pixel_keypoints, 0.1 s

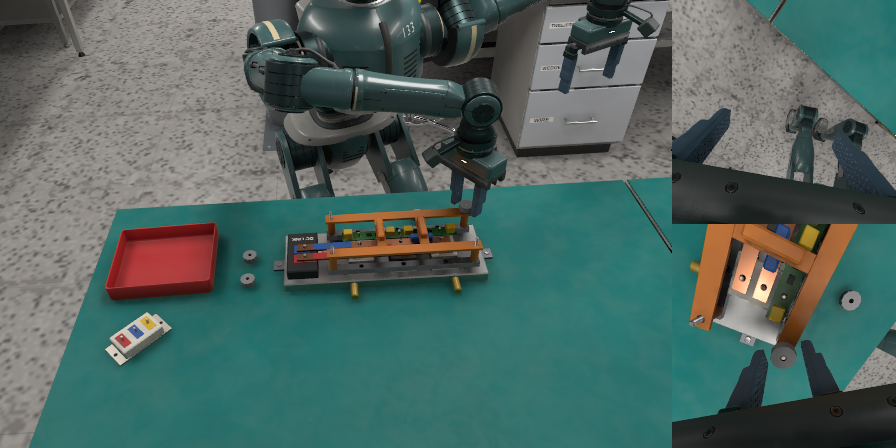R 238 -38 1059, 5 74 67, -62 -50 60, 37. L 504 -291 1164, 3 74 67, -88 33 -33, 110. Base. Camera 780, -4 -74 -67

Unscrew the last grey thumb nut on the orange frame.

R636386500635474506622460493
